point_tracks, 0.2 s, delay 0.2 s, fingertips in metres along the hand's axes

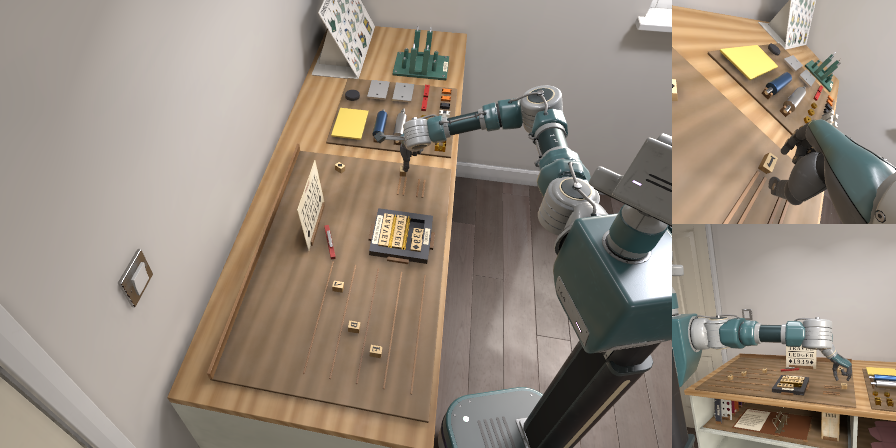R 220 -195 1630, 4 66 75, 5 -75 66, 23, tips 15 20 124, 16 73 125, 6 44 74, -10 40 66, -21 39 59. Base. Camera 2030, -2 -66 -75
0: (407.2, 130.9, 1.541)
1: (404.9, 165.8, 1.616)
2: (404.4, 156.6, 1.645)
3 thumb: (0.015, 0.020, 0.124)
4 index: (0.016, 0.073, 0.125)
5 middle: (0.006, 0.044, 0.074)
6 ring: (-0.010, 0.040, 0.066)
7 little: (-0.021, 0.039, 0.059)
base: (0.000, 0.000, 0.000)

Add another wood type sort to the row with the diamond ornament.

0: (407.0, 131.4, 1.548)
1: (404.4, 165.9, 1.624)
2: (404.3, 156.7, 1.653)
3 thumb: (0.016, 0.020, 0.124)
4 index: (0.015, 0.073, 0.125)
5 middle: (0.006, 0.044, 0.075)
